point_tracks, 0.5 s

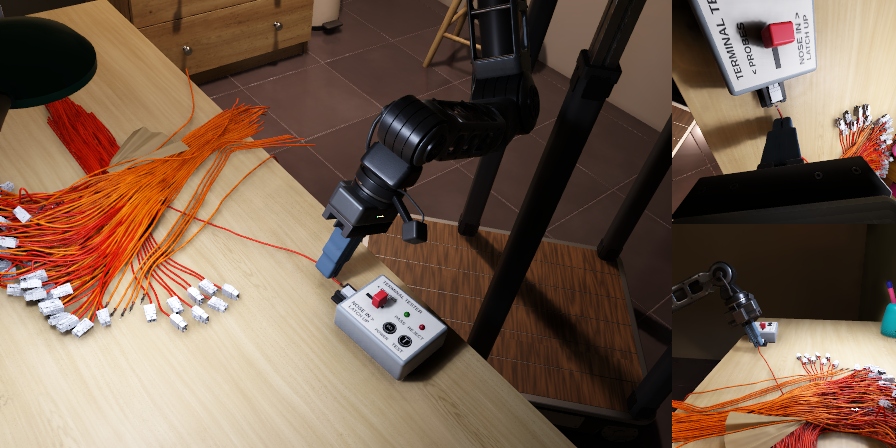R -9 57 908, -47 77 42, -61 7 -79, 1. Camera 697, 10 -72 -69
0: (370.8, 195.8, 0.857)
1: (332.9, 263.5, 0.917)
2: (323.6, 265.3, 0.900)

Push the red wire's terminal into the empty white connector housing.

0: (378.3, 199.4, 0.856)
1: (338.7, 265.0, 0.918)
2: (328.6, 265.4, 0.903)
